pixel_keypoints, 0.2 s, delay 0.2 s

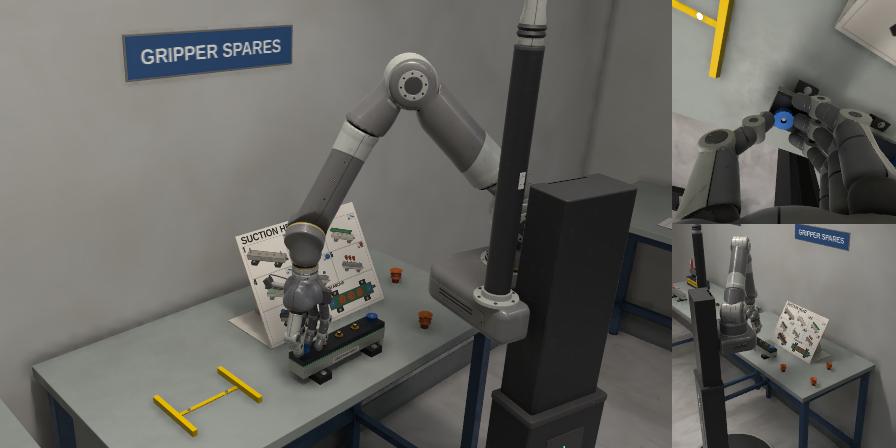R -76 278 1597, -4 93 37, 41 -32 85, 24, tips 0 -25 176, 30 19 177, 0 23 178, -30 19 177. Base. Camera 1799, 3 -93 -37

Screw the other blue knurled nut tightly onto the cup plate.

R468607499461676509472674491t500507498i500501500m500495498r500501500 B500500500
